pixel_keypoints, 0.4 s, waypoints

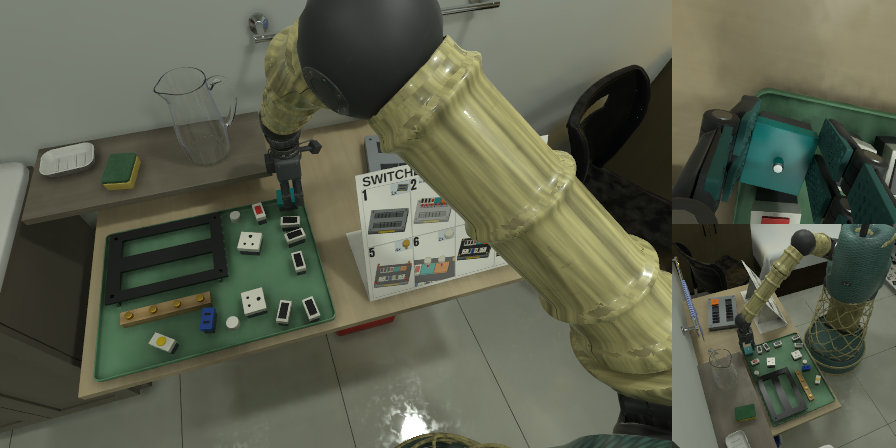R -111 -80 946, 1 57 82, 18 80 -57, 46. Base. Camera 800, 0 -57 -82

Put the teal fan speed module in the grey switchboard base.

R457368452457413453467435462 B500500500
